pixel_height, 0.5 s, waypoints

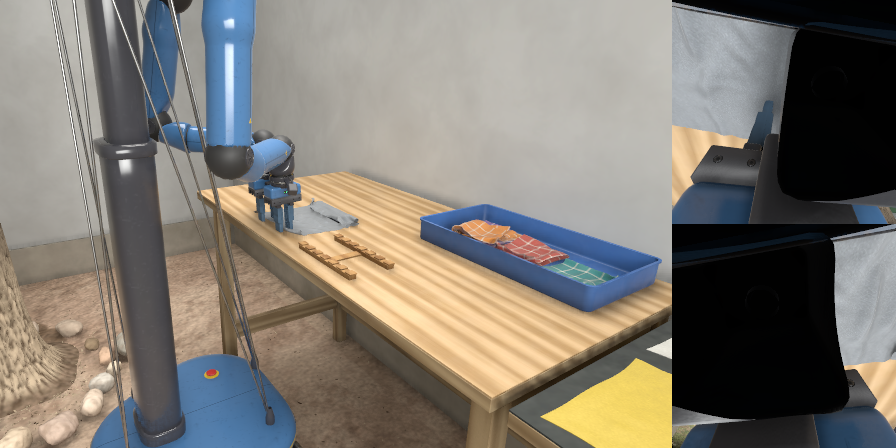R -142 465 1332, 3 100 2, 82 -3 57, 21. L -201 465 1428, 3 100 2, -84 3 -54, 30. Base. Camera 478, 0 32 95, 100 -1 0

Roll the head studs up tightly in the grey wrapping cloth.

R285225013501500498489 L269215012501500499480 B500500500
